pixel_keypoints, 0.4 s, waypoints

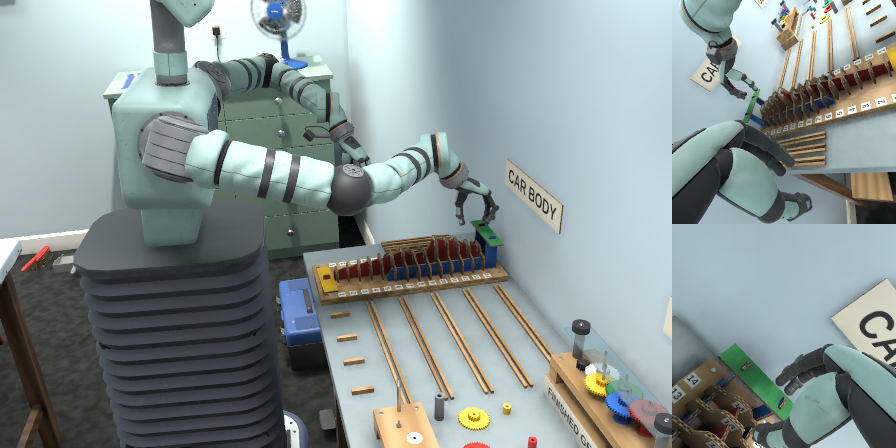R 311 -11 1447, 6 90 44, 99 -12 12, 42, tips 13 12 104, 18 67 106, 4 67 105. L 53 -106 1626, 5 90 43, -76 -25 60, 30, tips 12 -18 105, 18 -60 106, 4 -61 105. Base. Camera 751, -5 -90 -43

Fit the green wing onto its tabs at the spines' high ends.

R615406446599488447630481448t500496501i500504500m500503500 L517368500510432501529439498t500500500i500500500m500500500 B500501500
